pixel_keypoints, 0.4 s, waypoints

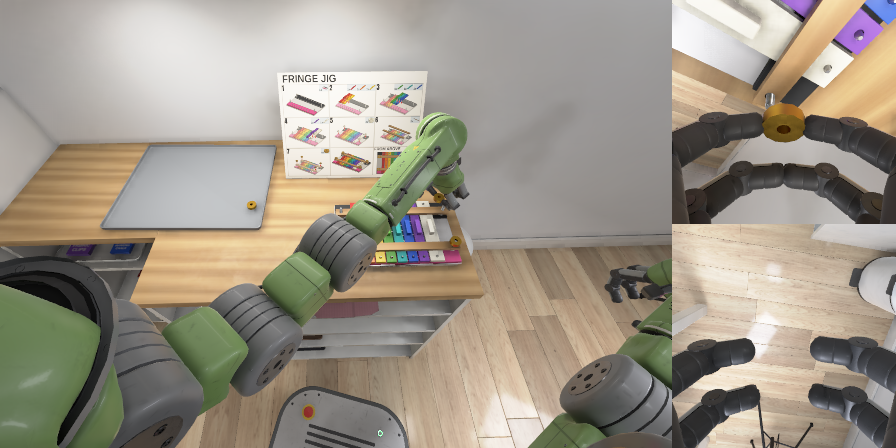R 563 166 546, 0 60 80, -20 -79 59, 34, tips 18 -25 130, 18 24 130, -18 24 130, -18 -25 131. L 290 -78 767, 36 36 86, -54 -68 50, 22, tips 18 18 131, 18 -20 131, -18 -6 128, -18 6 127. Base. Camera 657, 0 -59 -81

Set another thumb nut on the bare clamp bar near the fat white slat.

R852588499803647503782611497t500501500i500500500m500500500r500500500 L615420500612450495619459505t500493497i500511495m500504498r500496498 B500500500
